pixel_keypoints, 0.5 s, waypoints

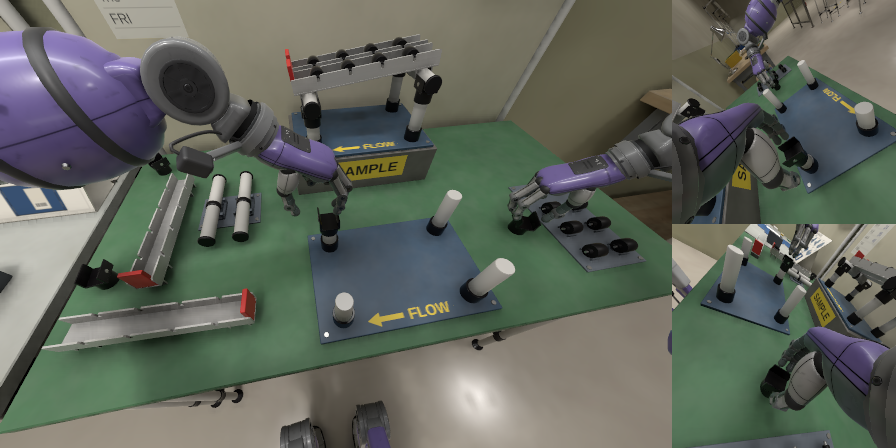R 417 -20 475, 0 61 79, -97 -18 14, 42, tips 15 18 125, 23 75 125, 6 75 125, -10 40 66. L -34 -29 377, 2 59 81, -99 14 -7, 54, tips 15 -12 124, 24 -82 126, 7 -81 126, -10 -40 66. Base. Head -11 52. Camera 1277, 0 -61 -79

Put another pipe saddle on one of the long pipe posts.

R735427530699494528679489521t500503499i500493500m500495499r500500500 L392382467396487459446476466t500501500i500500500m500500500r500500500 B500500500 E500500
